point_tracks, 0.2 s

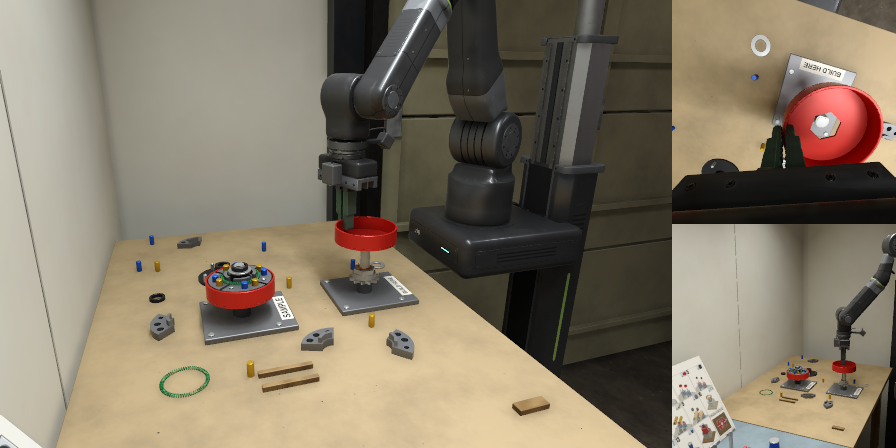R 18 -3 872, -1 95 31, 63 25 -73, 3. Base. Camera 395, 1 -95 -31
0: (345.9, 156.6, 0.834)
1: (340.7, 219.7, 0.880)
2: (348.8, 222.8, 0.863)
base: (0.000, 0.000, 0.000)

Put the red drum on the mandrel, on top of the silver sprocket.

0: (345.8, 163.1, 0.839)
1: (341.3, 225.9, 0.883)
2: (348.4, 228.7, 0.868)
base: (0.000, 0.000, 0.001)
